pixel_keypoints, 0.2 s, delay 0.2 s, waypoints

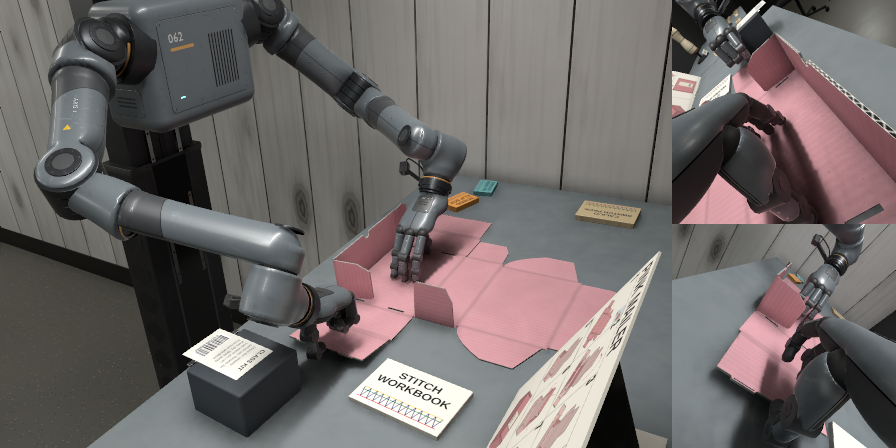R -5 184 1025, 22 78 58, 52 -60 61, 29, tips 17 15 108, 27 76 109, 6 44 75, -13 40 67. L 155 72 1244, 7 91 40, 55 -37 75, 96, tips 17 11 122, 29 -106 123, 6 -106 125, -18 -107 121. Base. Camera 627, -8 -90 -43

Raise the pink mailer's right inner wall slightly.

R477568485494654500506622493t500503499i500500500m500500500r500500500 L575486503589546507563586509t501497501i500500500m500495500r500500500 B500500501
